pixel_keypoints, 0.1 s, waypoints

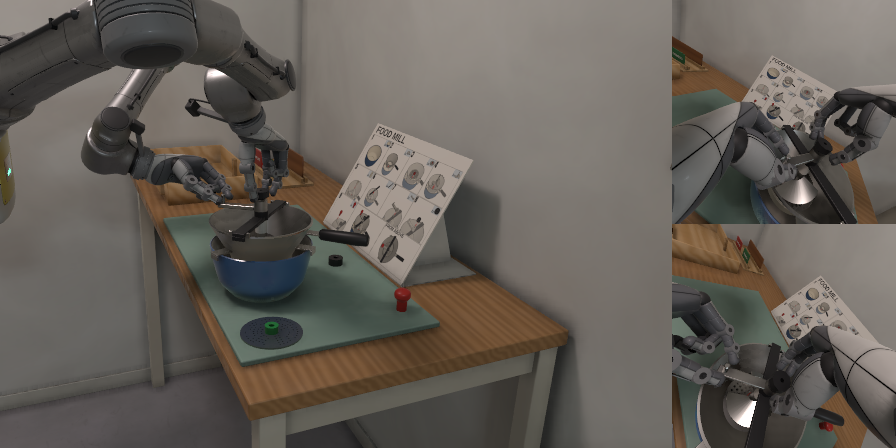R -142 -63 1173, -3 94 33, 47 -27 84, 38, tips 14 24 134, 26 78 136, 7 78 135, -11 43 72. L -223 -55 1202, 76 63 -19, -45 29 -84, 7, tips 16 -34 134, 17 -67 135, 7 -47 80, -11 -43 71. Base. Camera 560, 4 -94 -34

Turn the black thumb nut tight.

R426355499416454498434443502t500500500i500500500m500500500r500500500 L342401500382458502388454498t500500500i500499500m500500500r500500500 B500500500
